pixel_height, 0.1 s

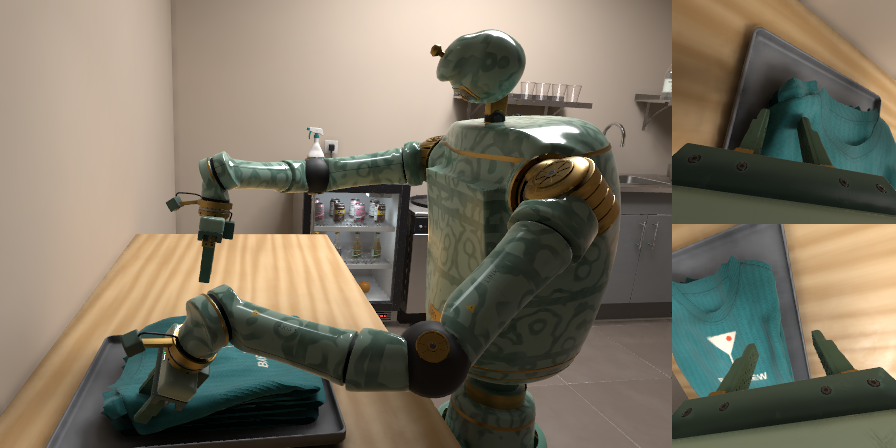R -252 361 983, -10 98 -16, -19 14 97, 70. L -266 460 673, -57 79 21, -18 -37 91, 38. Base. Camera 523, 1 24 97, 100 -5 0

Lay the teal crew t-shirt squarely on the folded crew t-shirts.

R205272162 L145400062500500499495 B500500500
